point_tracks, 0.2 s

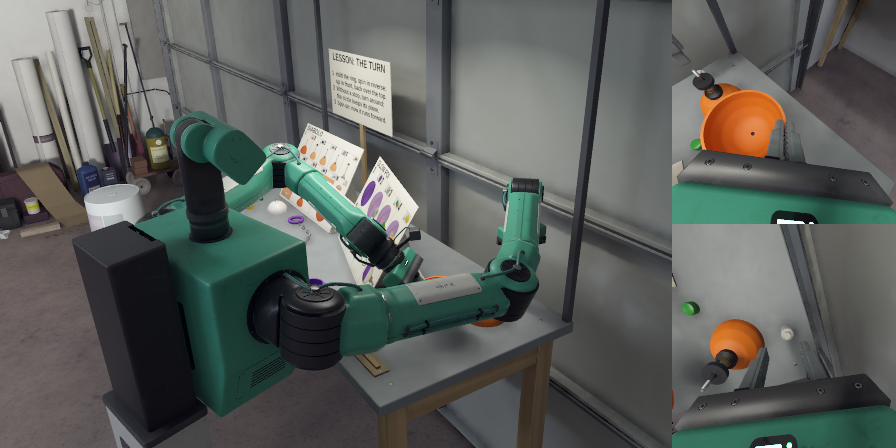R 464 115 1513, 6 91 41, 95 -17 26, 44. L 223 172 1361, 73 68 7, -40 51 -76, 3. Base. Camera 871, -7 -90 -42
0: (521.2, 225.4, 1.464)
1: (506.7, 270.9, 1.504)
2: (528.8, 266.1, 1.521)
10: (394.5, 263.0, 1.353)
11: (431.2, 301.5, 1.352)
12: (434.0, 295.4, 1.370)
base: (0.000, 0.000, 0.000)

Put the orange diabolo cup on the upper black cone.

0: (521.5, 232.6, 1.472)
1: (507.4, 277.6, 1.513)
2: (529.4, 272.5, 1.530)
10: (394.4, 262.9, 1.353)
11: (431.4, 301.0, 1.353)
12: (433.8, 295.7, 1.369)
